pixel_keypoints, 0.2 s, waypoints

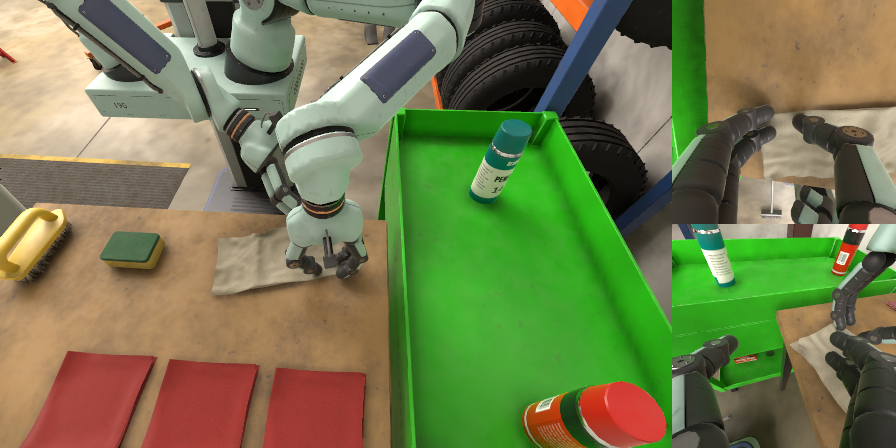R -33 -75 659, 77 58 25, -38 74 -55, 120, tips 0 -73 177, 15 70 178, -15 70 178. L -15 77 590, 2 60 80, -98 16 -10, 22, tips 0 23 177, 15 -22 178, -15 -22 178. Camera 1345, -2 -60 -80

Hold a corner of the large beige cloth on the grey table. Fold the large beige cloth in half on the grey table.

R435389498495414496469481501t500501500i500500500m500500500 L488510505479570504503564504t500500500i500500500m500500500
